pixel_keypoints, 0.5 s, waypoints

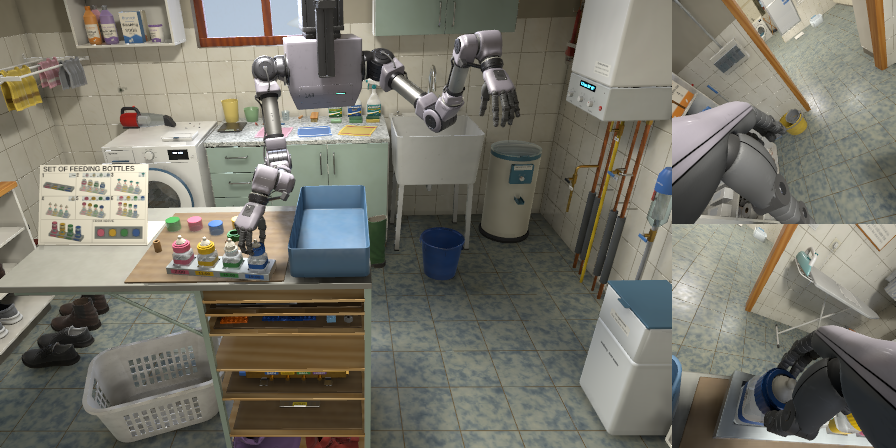R -255 72 1475, 4 88 47, -48 43 -76, 47, tips 14 16 124, 23 79 125, 5 78 125, -12 41 57, -28 39 52. L 464 -320 1391, 3 88 47, -16 -46 88, 96, tips 15 12 123, 26 -105 124, 5 -106 125, -16 -106 122, -40 -102 103. Base. Camera 851, -3 -88 -47

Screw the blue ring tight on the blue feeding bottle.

R415482500428533481411533517t502521496i499487498m500490498r500501499l500500499 L658278500t500500500i500500500m500500500 B500500500
